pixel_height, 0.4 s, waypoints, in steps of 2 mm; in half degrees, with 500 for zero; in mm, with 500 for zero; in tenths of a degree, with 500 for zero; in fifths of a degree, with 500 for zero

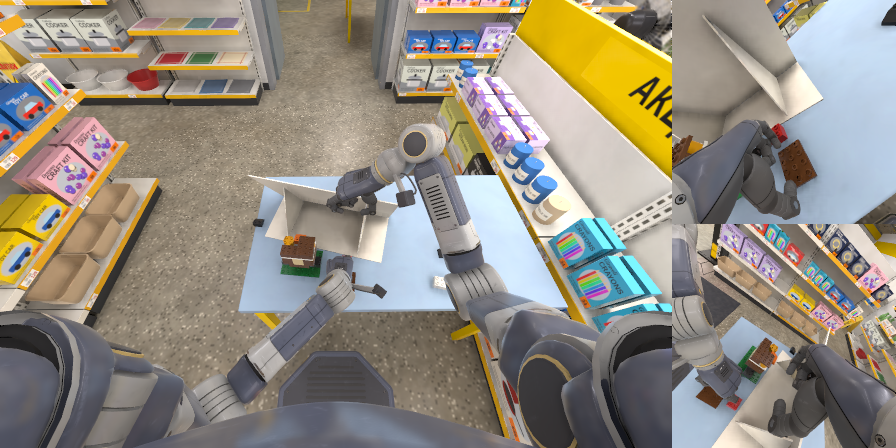R 39 488 359, 0 100 0, -100 0 8, 24, tips 17 20 106, 16 74 108, 6 44 74, -10 40 66, -22 39 59. L 28 734 284, 1 100 0, -11 0 -99, 33, tips 16 -13 109, 15 -80 110, 6 -43 74, -10 -40 66, -21 -39 59. Base. Head 0 56. Camera 1512, 0 83 56, 100 0 0

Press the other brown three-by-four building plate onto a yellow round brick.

R351213512500500500501t500501499i500500500m500500500r500500500l500500500 L344280381500500500493t501495497i501505497m500500500r500500500l500500499 B500500500
